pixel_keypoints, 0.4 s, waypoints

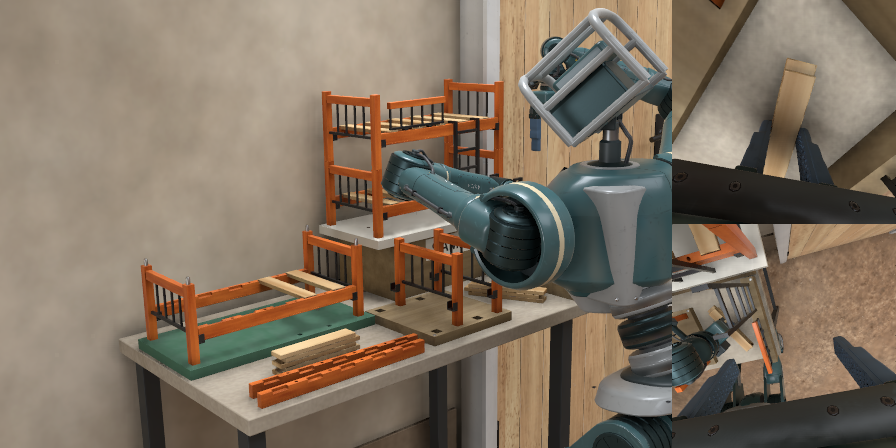R 500 -187 2026, 4 97 22, 80 -16 58, 110. L 364 132 1970, 4 97 23, 45 -22 86, 29. Base. Camera 1406, -4 -97 -23

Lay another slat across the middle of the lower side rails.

R716299500 L661505499663579497658586502
